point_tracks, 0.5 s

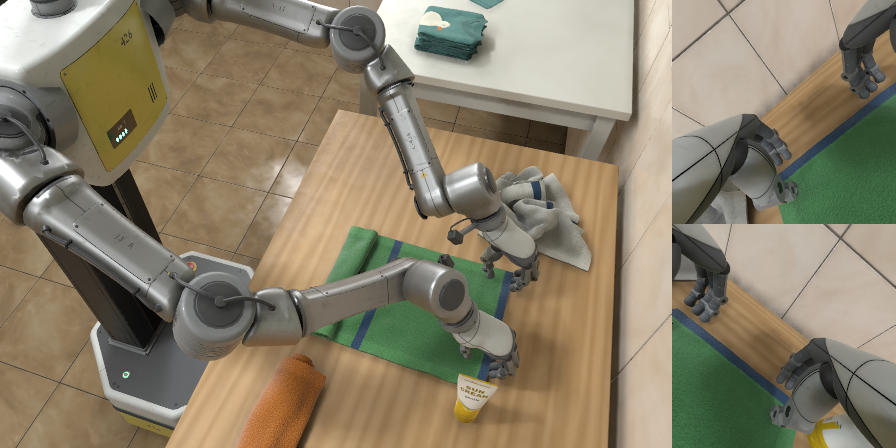R 266 241 1023, 1 62 78, 95 24 -20, 32, tips 15 27 134, 25 74 135, 6 75 136, -12 75 131. L 335 109 1127, 1 62 79, -90 -34 28, 32, tips 15 -27 134, 25 -75 135, 6 -75 135, -11 -75 131. Base. Camera 990, -3 -63 -78
0: (495.2, 323.6, 0.929)
1: (466.7, 351.3, 1.028)
2: (495.3, 359.4, 1.018)
3: (0.015, 0.027, 0.134)
4: (0.025, 0.074, 0.135)
5: (0.006, 0.075, 0.136)
6: (-0.012, 0.075, 0.131)
10: (516.4, 242.0, 1.033)
11: (489.0, 272.7, 1.134)
12: (514.6, 282.2, 1.120)
13: (0.015, -0.027, 0.134)
14: (0.025, -0.075, 0.135)
15: (0.006, -0.075, 0.135)
16: (-0.011, -0.075, 0.131)
base: (0.000, 0.000, 0.000)

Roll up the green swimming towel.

0: (495.1, 329.6, 0.943)
1: (467.2, 356.6, 1.042)
2: (495.6, 364.6, 1.032)
3: (0.014, 0.026, 0.134)
6: (-0.011, 0.075, 0.131)
10: (516.3, 249.0, 1.047)
11: (489.5, 278.7, 1.148)
12: (514.9, 288.2, 1.134)
13: (0.014, -0.026, 0.134)
